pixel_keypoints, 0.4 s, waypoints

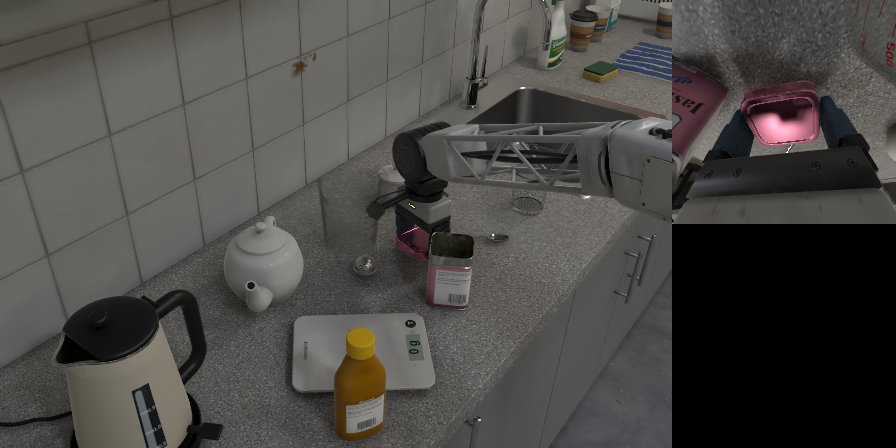R 161 30 1311, 1 83 56, -57 -45 68, 81. Camera 802, -1 -83 -56

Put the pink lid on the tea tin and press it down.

R595340423606449428576415429
